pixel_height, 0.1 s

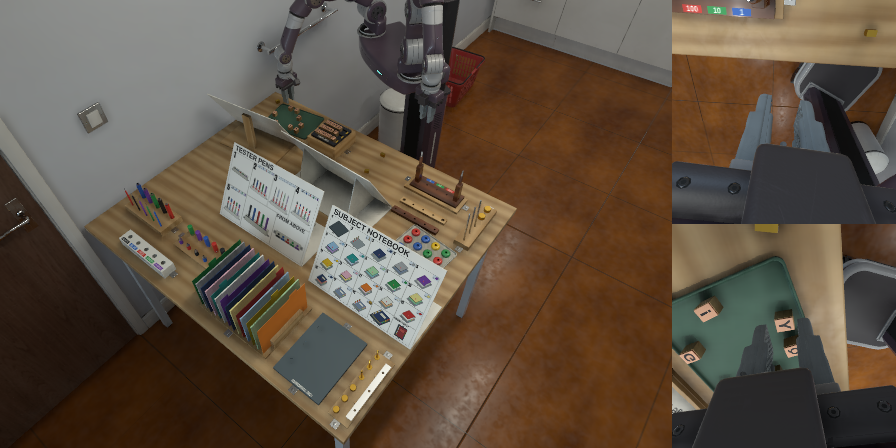R -262 1353 1883, 0 100 0, 66 1 75, 25. L 306 1151 1466, 1 100 0, -70 1 72, 23. Base. Camera 1420, -2 77 64, 100 3 0

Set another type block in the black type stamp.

R288099059 L426116269 B500500500
